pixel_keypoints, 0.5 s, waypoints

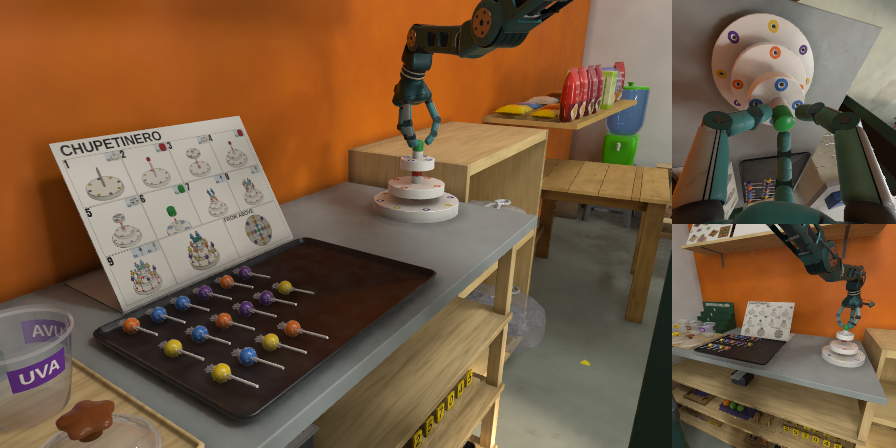R 207 -211 1317, 16 98 10, 51 1 -86, 33, tips 0 -25 152, 21 12 152, -22 12 152. Base. Camera 1237, -1 -94 -33

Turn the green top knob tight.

R569304483569378488592369510t500500500i501501500m500500500 B500500500
